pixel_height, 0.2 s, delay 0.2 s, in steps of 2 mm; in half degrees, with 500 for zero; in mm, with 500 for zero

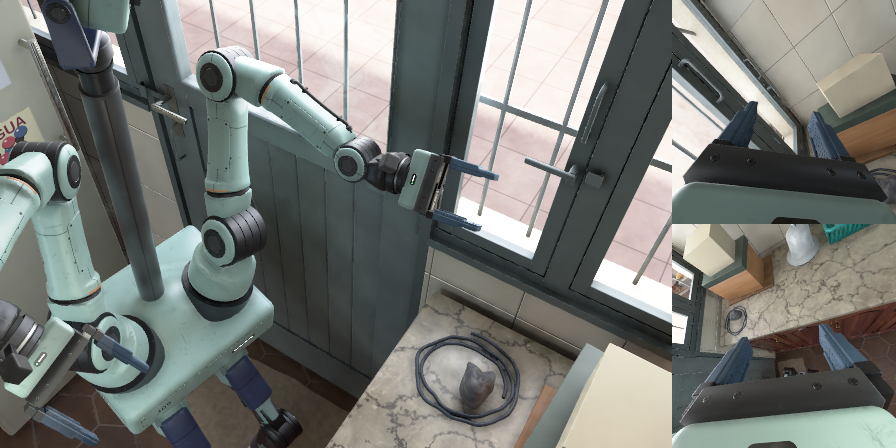R -292 759 377, 72 67 -21, -52 30 -80, 94. L 220 716 686, 84 -9 -53, -29 75 -59, 72. Camera 1947, -1 75 67, 100 1 0

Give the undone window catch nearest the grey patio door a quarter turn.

R112399594 L502192623497475467496
